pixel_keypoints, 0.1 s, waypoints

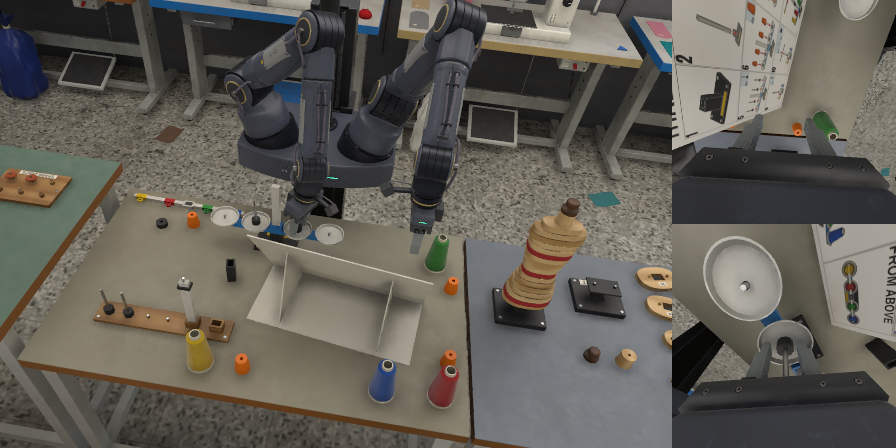R -104 4 1434, -20 62 75, -56 56 -62, 36. L 187 34 1215, -6 71 70, 15 -69 71, 60. Base. Camera 1099, 6 -71 -70

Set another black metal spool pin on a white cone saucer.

R469445484 L587464500 B500500500
